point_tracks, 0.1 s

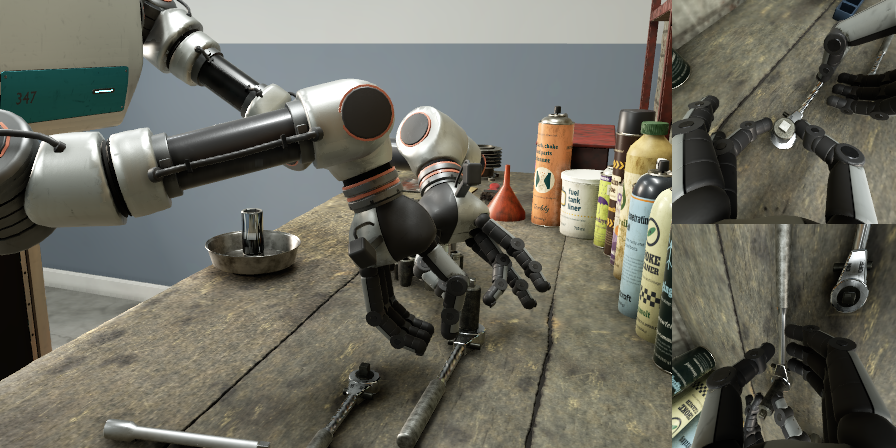R 99 112 714, 38 92 10, -87 32 37, 12, tips 0 -20 146, 23 10 145, 0 10 145, -23 10 145. L 159 83 792, 13 85 -52, -99 6 -15, 24, tips 0 21 144, 23 -79 144, 0 -21 146, -23 -79 144. Base. Camera 342, 0 -97 -26
0: (386.6, 224.7, 0.702)
1: (442.8, 324.6, 0.708)
2: (414.7, 332.5, 0.720)
3: (0.000, -0.020, 0.146)
4: (0.023, 0.010, 0.145)
5: (0.000, 0.010, 0.145)
6: (-0.023, 0.010, 0.145)
10: (447.8, 208.7, 0.854)
11: (451.9, 295.1, 0.789)
12: (487.5, 292.4, 0.796)
13: (0.000, 0.021, 0.144)
14: (0.023, -0.079, 0.144)
15: (0.000, -0.021, 0.146)
16: (-0.023, -0.079, 0.144)
base: (0.000, 0.000, 0.000)

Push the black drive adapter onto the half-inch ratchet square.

0: (378.3, 212.2, 0.681)
1: (446.1, 311.2, 0.690)
2: (391.1, 326.9, 0.707)
3: (0.000, -0.031, 0.145)
4: (0.023, 0.028, 0.147)
5: (0.000, 0.028, 0.147)
6: (-0.023, 0.028, 0.147)
10: (448.0, 209.5, 0.854)
11: (443.8, 296.6, 0.787)
12: (495.8, 292.7, 0.797)
13: (0.000, 0.033, 0.145)
14: (0.023, -0.094, 0.135)
15: (0.000, -0.029, 0.146)
16: (-0.023, -0.096, 0.135)
